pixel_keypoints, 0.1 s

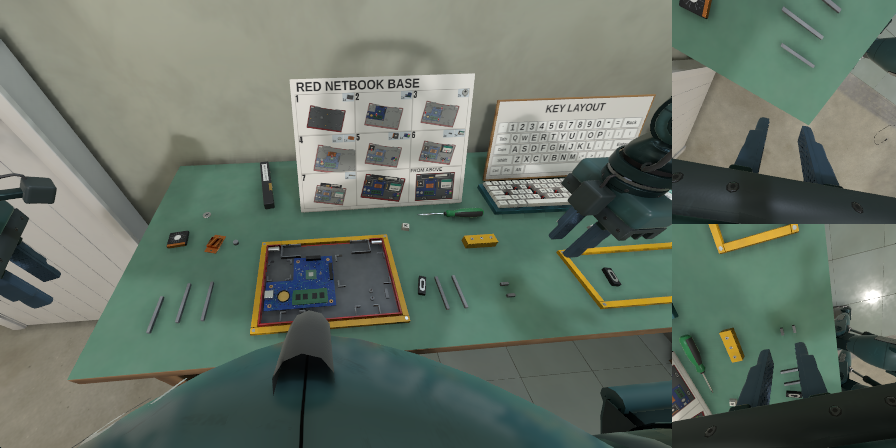R 366 28 419, -1 67 75, 8 74 -66, 25. L -409 86 368, 0 67 74, 40 68 -62, 34. Base. Head -5 48. Camera 1302, 0 -67 -74

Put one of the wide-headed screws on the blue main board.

R753432620 L127506501 B500500500
